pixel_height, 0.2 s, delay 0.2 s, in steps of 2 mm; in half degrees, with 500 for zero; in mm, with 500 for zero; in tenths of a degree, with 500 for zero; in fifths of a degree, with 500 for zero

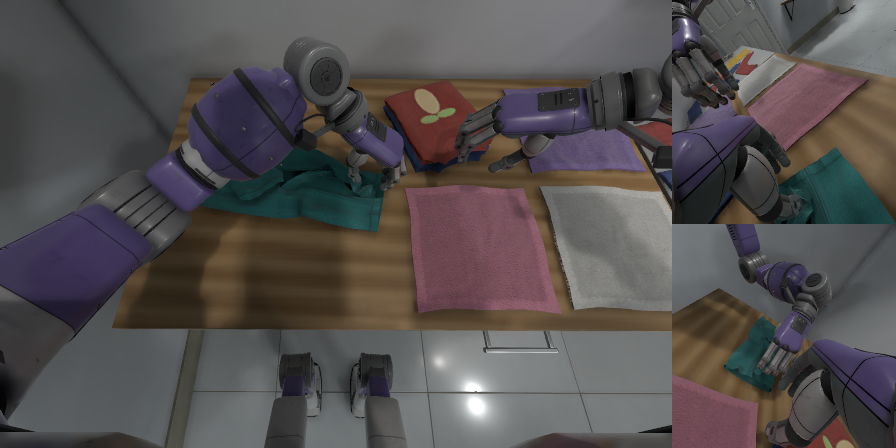R 232 359 273, -20 98 6, -94 -20 27, 40, tips 15 19 124, 21 74 125, 4 74 125, -13 75 122. L 65 434 284, -5 100 1, -98 -5 17, 36, tips 15 -22 124, 21 -73 125, 4 -73 125, -12 -73 122. Base. Head 0 66. Camera 1262, 0 91 41, 100 0 0

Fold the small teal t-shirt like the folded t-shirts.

R479159452500500500501t500500500i500500500m500500500r500500500 L369185404500500500499t500500500i500501500m500500500r500500500
